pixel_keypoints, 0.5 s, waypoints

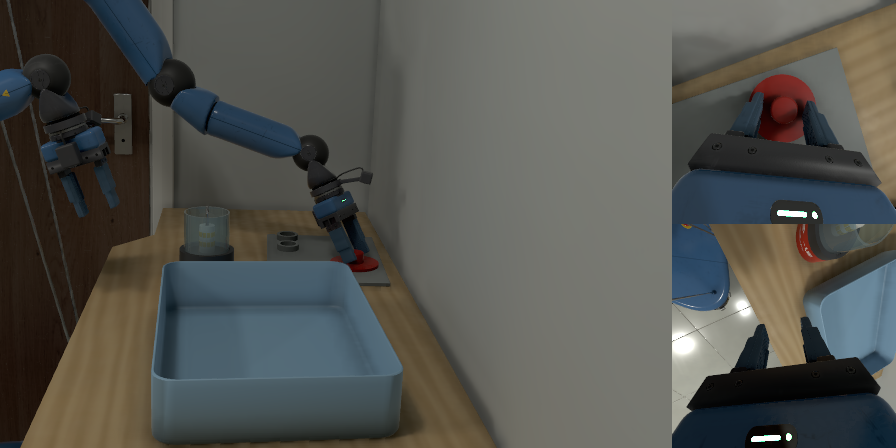R -405 -34 1484, 30 92 26, 95 -28 -11, 46. L 39 59 1797, 41 91 3, -42 22 -88, 56. Base. Camera 561, 5 -96 -26

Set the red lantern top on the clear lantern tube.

L494462500513545508522537492 B500500500
